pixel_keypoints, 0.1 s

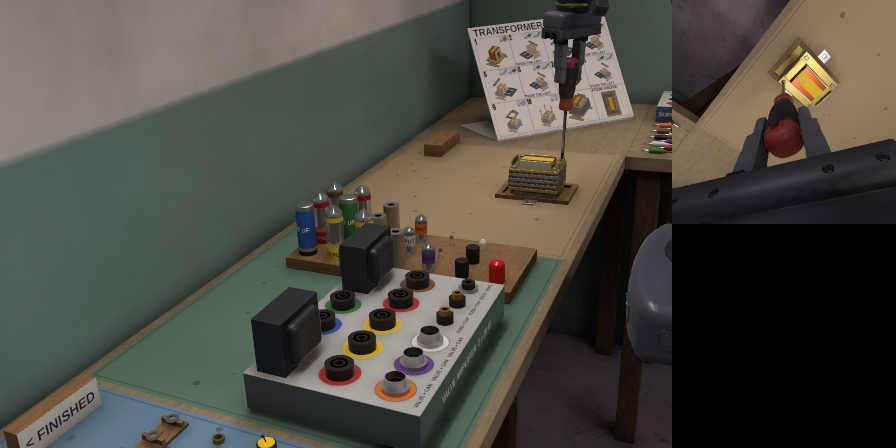R 446 -286 1437, 4 92 39, -84 24 -48, 33. Base. Camera 1329, -7 -93 -37

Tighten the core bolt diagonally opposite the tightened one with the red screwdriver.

R734182500739276496720280505 B500500500
